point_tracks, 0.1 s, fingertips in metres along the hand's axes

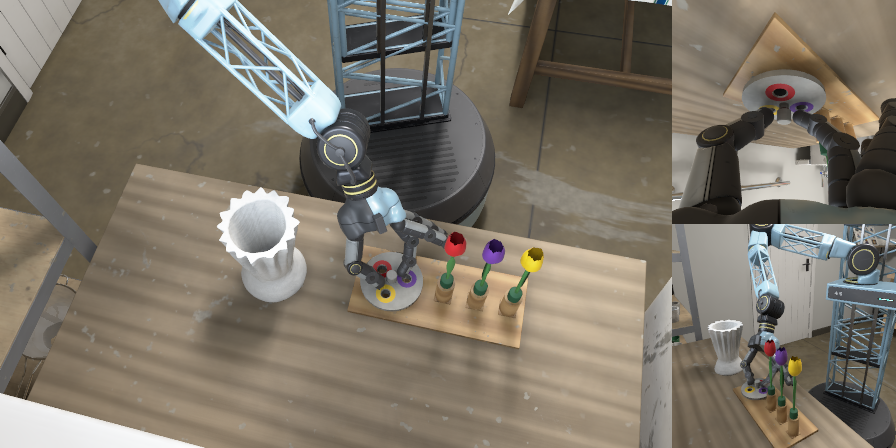R 100 89 1184, 31 82 47, 91 -41 11, 25, tips 0 -26 175, 30 123 158, 0 22 177, -30 123 158. Camera 1152, -6 -46 -88
0: (370.5, 217.3, 1.128)
1: (378.1, 276.1, 1.182)
2: (400.0, 266.0, 1.187)
3 thumb: (0.000, -0.026, 0.175)
4 index: (0.030, 0.123, 0.158)
5 middle: (0.000, 0.022, 0.177)
6 ring: (-0.030, 0.123, 0.158)

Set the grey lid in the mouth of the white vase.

0: (371.0, 218.3, 1.128)
1: (380.0, 276.4, 1.182)
2: (399.1, 267.6, 1.186)
3 thumb: (0.000, -0.023, 0.176)
4 index: (0.030, 0.125, 0.157)
5 middle: (0.000, 0.020, 0.178)
6 ring: (-0.030, 0.125, 0.157)
